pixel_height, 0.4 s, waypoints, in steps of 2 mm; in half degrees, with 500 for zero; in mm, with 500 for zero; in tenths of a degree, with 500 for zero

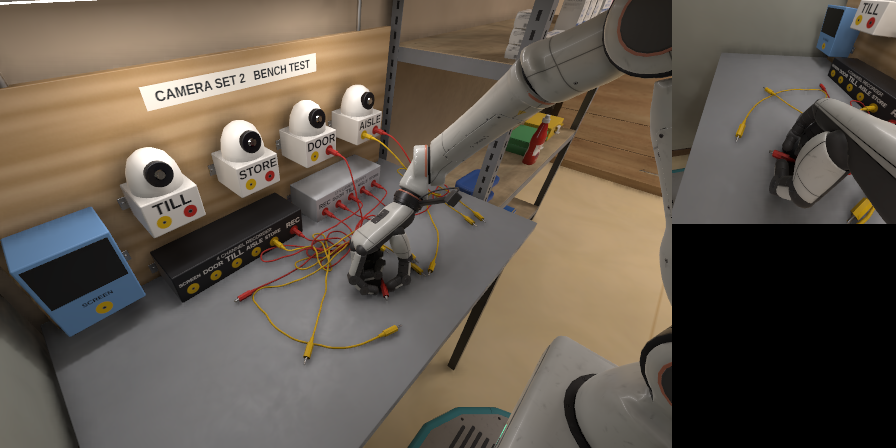R 101 546 443, 11 90 -43, -97 0 -24, 7, tips 25 46 154, 25 86 156, 9 62 105, -14 57 94, -31 55 84. Base. Camera 1344, 0 63 78, 100 0 0

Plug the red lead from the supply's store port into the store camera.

R382292398500500500493t499504500i500494500m500500500r500501500l501500500
